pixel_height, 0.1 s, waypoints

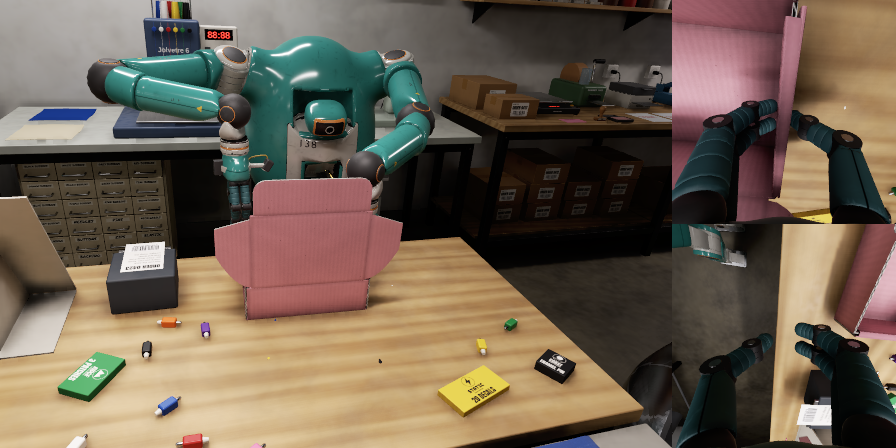R -199 461 998, 0 100 -3, 39 -3 -92, 24, tips 0 -21 146, 12 20 147, -12 20 146. L 74 531 876, 1 100 -2, 97 0 26, 9, tips 0 11 142, 12 -15 145, -12 -16 146. Base. Camera 564, 2 43 90, 100 -5 0

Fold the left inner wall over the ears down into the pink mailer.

R236215103500501499501t500501500i500500500m500500500 L357275033500500500499t500500500i500500500m500500500 B500500500
